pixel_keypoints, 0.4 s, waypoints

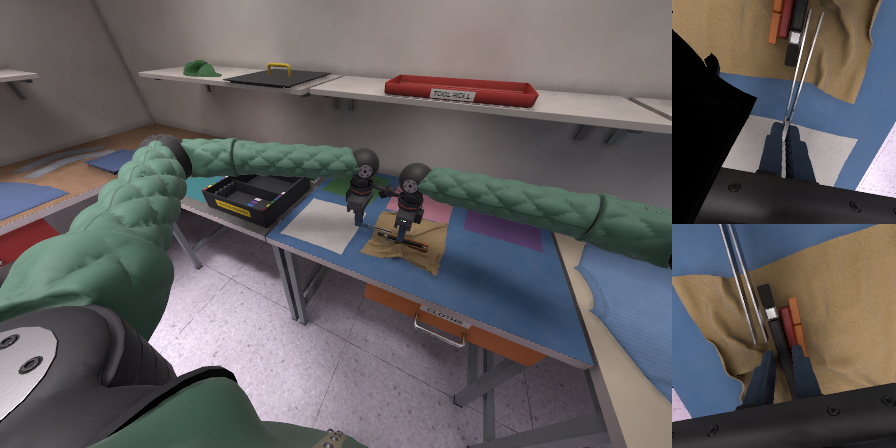R 214 39 735, 0 76 65, 42 -59 69, 20. L 78 -9 761, 1 75 66, -44 59 -68, 6. Base. Camera 1309, 0 -75 -66

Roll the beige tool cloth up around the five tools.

R570476509561525509564514508 L524450501521497504523492495 B500500500
